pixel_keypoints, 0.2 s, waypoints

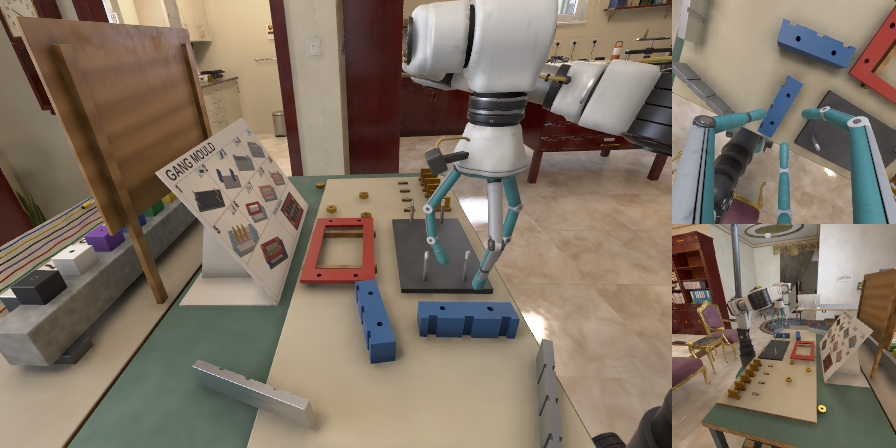R 195 59 481, 6 88 47, 9 -47 88, 62, tips 0 -37 199, 32 19 200, -32 19 200. Base. Camera 417, -6 -88 -47

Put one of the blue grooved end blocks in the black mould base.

R645455509641596505625543512t500500500i500500499m499500499
